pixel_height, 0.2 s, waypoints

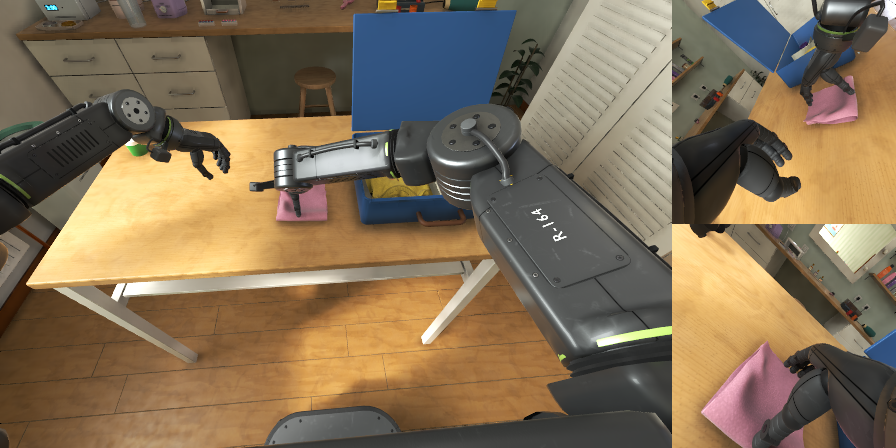R -90 507 481, 0 100 2, -2 -2 100, 81, tips 12 -9 104, 18 88 104, 3 88 105, -11 88 102, -23 86 87. L -272 430 490, 1 100 0, -73 0 -68, 22, tips 12 -22 105, 18 -56 106, 3 -56 105, -11 -57 102, -23 -59 92. Base. Camera 540, 0 79 62, 100 0 0

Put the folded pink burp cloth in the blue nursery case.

R299201017500500500499t500500500i500500500m500500500r500500500l499501499 Lt500500500i500501500m500500500r500500500l500501500 B500500500
